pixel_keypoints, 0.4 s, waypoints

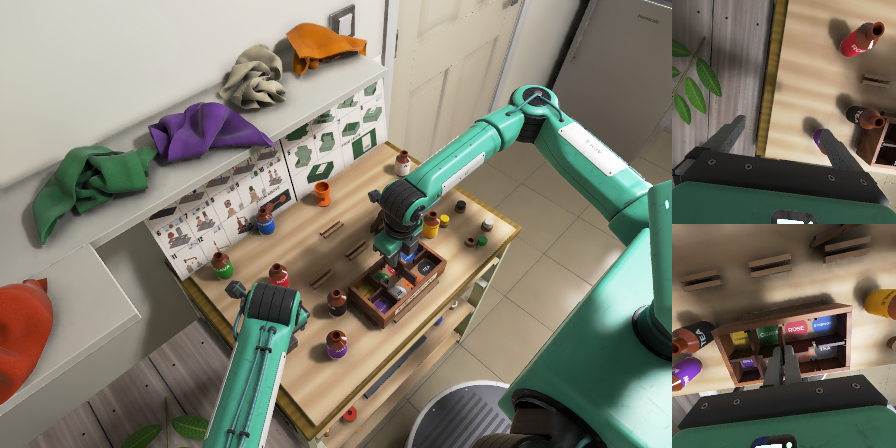R 138 85 1006, 3 61 79, 73 -55 40, 4. L -116 236 838, -9 51 86, 74 -54 40, 110. Base. Camera 953, -3 -62 -79

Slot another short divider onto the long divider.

R561517525554565523559559521 L438650500 B500500500
